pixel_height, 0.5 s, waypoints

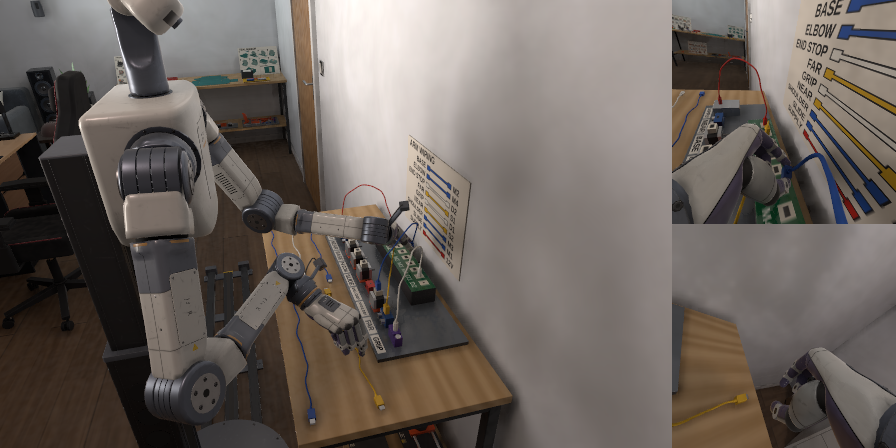R 12 699 711, 25 94 -23, 83 -33 -45, 12, tips 15 28 124, 15 66 125, 6 43 74, -10 40 66, -21 39 59. L 203 713 1166, 69 71 16, 22 0 -98, 3, tips 6 -33 123, 16 -57 125, 7 -45 62, -10 -43 56, -22 -42 50. Base. Camera 850, -2 48 88, 100 4 0

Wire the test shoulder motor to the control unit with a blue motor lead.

R352349151500500500499t500499500i500501499m500500500l499500499 L409249114500500500497t510489498i501510497m500500500r500500500l501501501 B500501500
